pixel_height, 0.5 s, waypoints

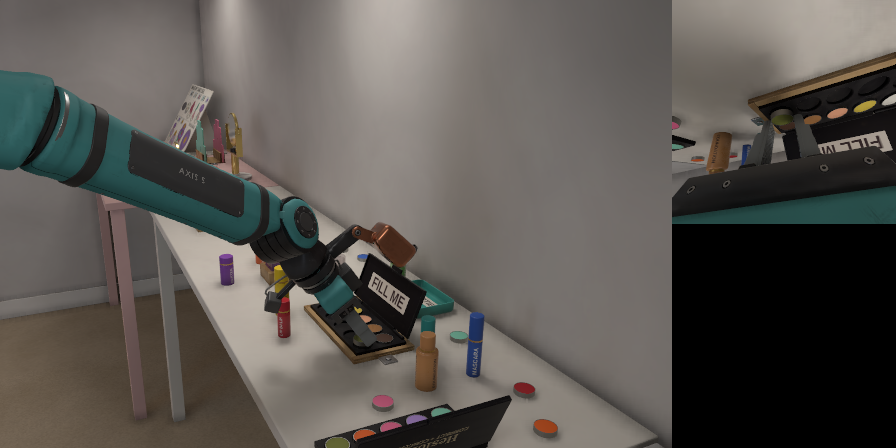R 43 457 882, 54 82 17, -30 0 95, 29. Camera 492, 0 30 95, 100 0 0

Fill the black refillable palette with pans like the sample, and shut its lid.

R362334029500499500515
